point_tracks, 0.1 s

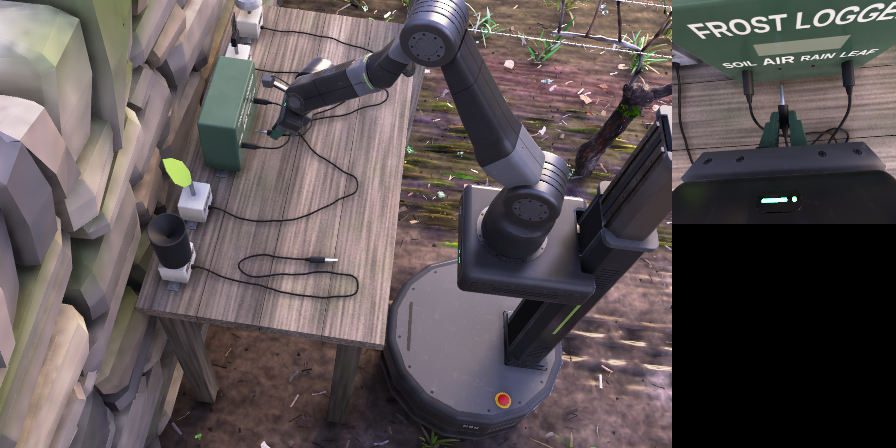R -146 -227 1599, -48 40 78, 14 -85 51, 13. Base. Camera 1334, 5 -51 -86
0: (296.4, 103.9, 1.505)
1: (274.1, 135.7, 1.591)
2: (276.6, 125.2, 1.608)
base: (0.000, 0.000, 0.000)

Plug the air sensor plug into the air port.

0: (293.6, 103.4, 1.505)
1: (272.0, 133.2, 1.594)
2: (273.6, 126.8, 1.604)
